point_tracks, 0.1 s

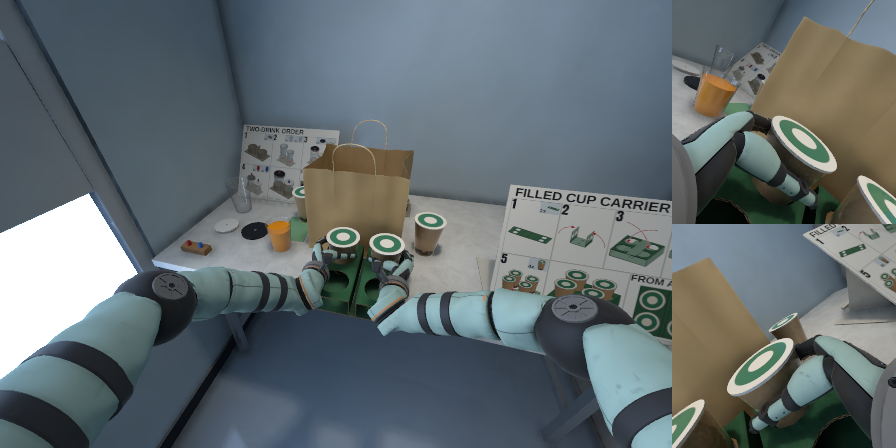R 135 80 698, -35 -35 87, 93 -22 29, 81, tips 12 -11 103, 17 87 105, 3 88 106. L 17 59 724, 80 -19 57, 59 46 -67, 81, tips 12 10 103, 17 -89 104, 3 -88 106. Base. Head 4 22. Camera 547, -2 -82 -57
0: (414.2, 277.5, 0.594)
1: (369.3, 258.3, 0.683)
2: (402.6, 248.6, 0.712)
3: (0.012, -0.011, 0.103)
4: (0.017, 0.087, 0.105)
5: (0.003, 0.088, 0.106)
10: (303.1, 256.2, 0.655)
11: (352.7, 254.6, 0.690)
12: (330.5, 235.7, 0.757)
13: (0.012, 0.010, 0.103)
14: (0.017, -0.089, 0.104)
15: (0.003, -0.088, 0.106)
base: (0.000, 0.000, 0.000)
head: (0.070, 0.384)

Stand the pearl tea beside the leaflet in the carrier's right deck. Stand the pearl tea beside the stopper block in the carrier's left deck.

0: (414.1, 277.4, 0.594)
1: (369.2, 258.2, 0.683)
2: (402.6, 248.5, 0.712)
3: (0.013, -0.011, 0.103)
4: (0.018, 0.091, 0.104)
5: (0.003, 0.089, 0.106)
10: (302.7, 256.1, 0.654)
11: (352.4, 254.5, 0.689)
12: (330.2, 235.5, 0.756)
13: (0.012, 0.011, 0.104)
14: (0.018, -0.089, 0.104)
15: (0.003, -0.089, 0.105)
head: (0.067, 0.384)
